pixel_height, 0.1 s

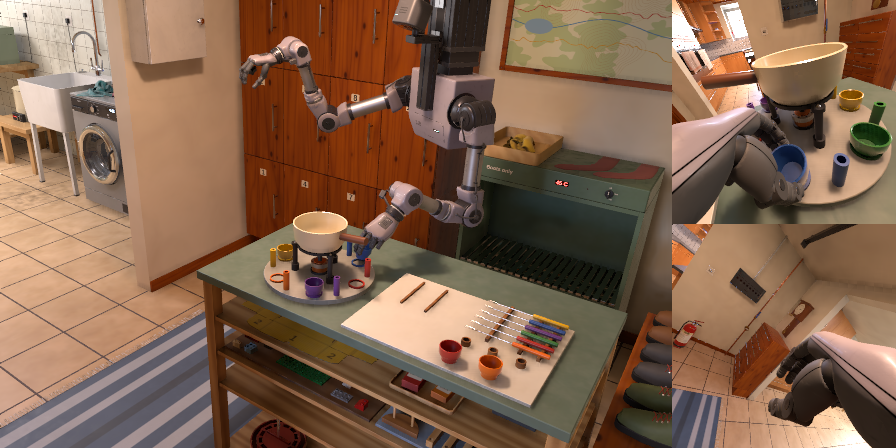R -318 430 2272, -43 89 -17, -77 -45 -45, 30, tips 15 25 125, 22 69 125, 5 70 125, -11 40 66, -27 38 59. L 119 850 1723, -36 91 19, 57 5 82, 49, tips 16 -14 125, 23 -79 125, 5 -78 125, -12 -43 55, -28 -40 51. Base. Camera 931, 1 41 91, 100 -3 0

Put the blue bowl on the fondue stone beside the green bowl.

R249082500500500500500t500500500i500500500m500500500r500501499l500500500 L360249072500500500485t501482497i499508499m500510498r500500500l500500501 B500500500
